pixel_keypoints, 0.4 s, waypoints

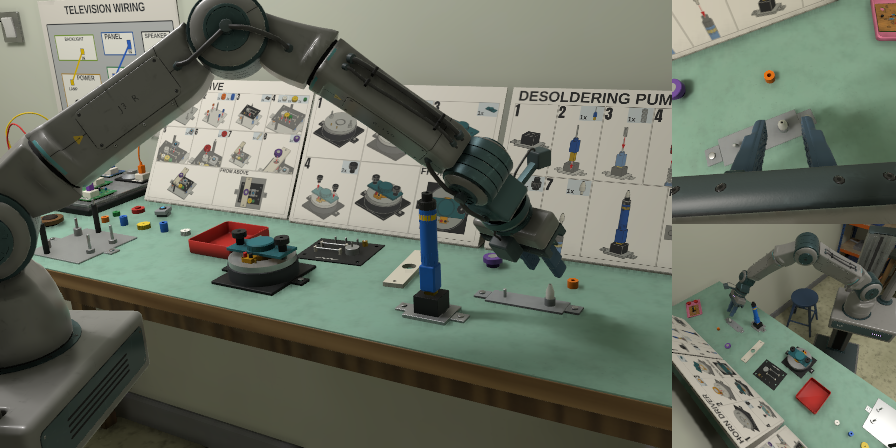R 300 57 1139, 54 56 63, 64 21 -74, 35. Base. Camera 518, -8 -94 -32

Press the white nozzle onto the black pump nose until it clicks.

R672493499691555499723568499 B500500500
